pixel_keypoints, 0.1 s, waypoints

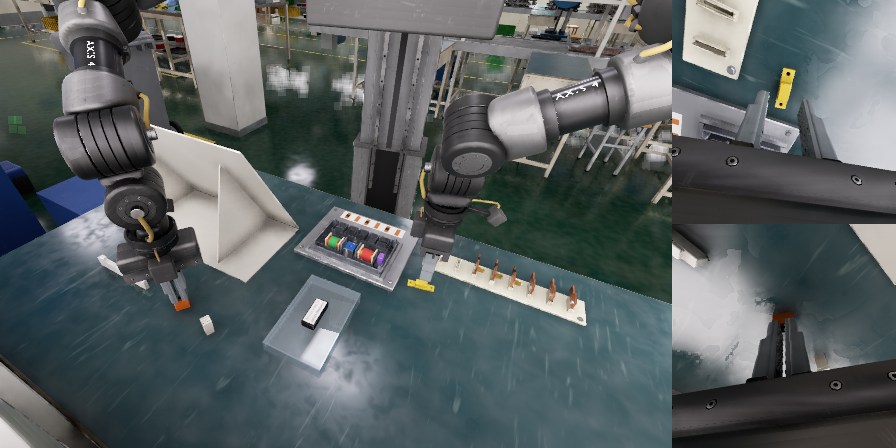R -278 123 576, -3 78 63, 90 -26 36, 5. L 174 83 622, -3 78 63, -32 59 -75, 31. Base. Camera 502, 3 -78 -62

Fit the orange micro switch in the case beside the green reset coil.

R320524494336603496348597493 L605489500 B500500500
